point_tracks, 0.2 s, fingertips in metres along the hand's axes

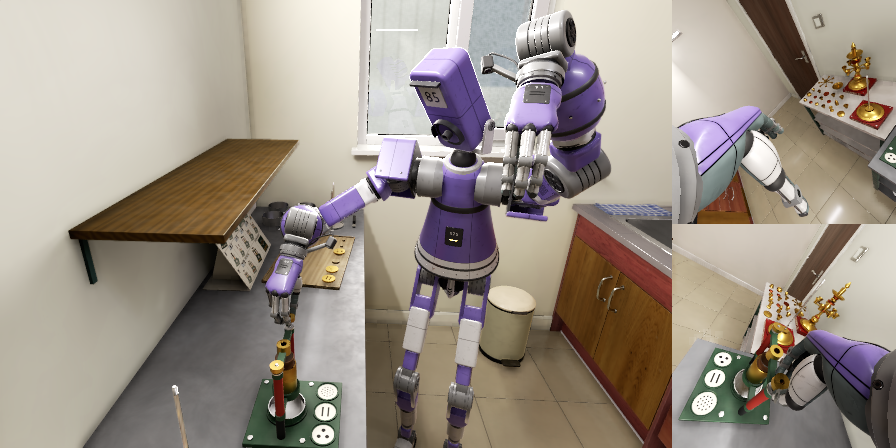R -112 217 935, 0 94 35, -39 32 -86, 20, tips 15 28 124, 24 64 126, 6 62 125, -10 43 56. L 268 -71 605, -1 92 38, 39 -35 85, 96, tips 15 12 123, 21 -106 124, 4 -106 125, -13 -107 122. Base. Camera 783, 0 -93 -38
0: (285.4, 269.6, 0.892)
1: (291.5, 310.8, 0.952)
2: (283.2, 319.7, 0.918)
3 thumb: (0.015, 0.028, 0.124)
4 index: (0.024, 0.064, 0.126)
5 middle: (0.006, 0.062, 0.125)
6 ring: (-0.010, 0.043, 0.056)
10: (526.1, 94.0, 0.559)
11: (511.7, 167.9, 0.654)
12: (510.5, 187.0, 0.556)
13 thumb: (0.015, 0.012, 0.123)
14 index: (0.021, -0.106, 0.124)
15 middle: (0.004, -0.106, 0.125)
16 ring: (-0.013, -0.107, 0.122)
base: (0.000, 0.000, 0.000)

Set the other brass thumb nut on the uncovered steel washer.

0: (285.6, 272.9, 0.895)
1: (290.2, 315.4, 0.949)
2: (284.9, 321.0, 0.927)
3 thumb: (0.016, 0.045, 0.120)
4 index: (0.023, 0.055, 0.123)
5 middle: (0.005, 0.053, 0.121)
10: (526.4, 94.1, 0.559)
11: (511.9, 168.0, 0.654)
12: (510.8, 187.1, 0.556)
